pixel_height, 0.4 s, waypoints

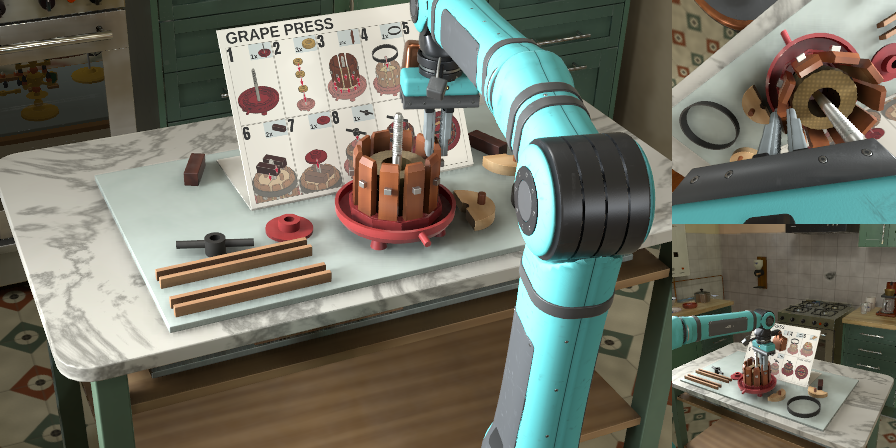R 156 770 1500, 0 100 0, -100 0 -8, 10. Camera 914, 0 52 86, 100 -1 0

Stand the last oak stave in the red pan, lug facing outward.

R435151135500502500490
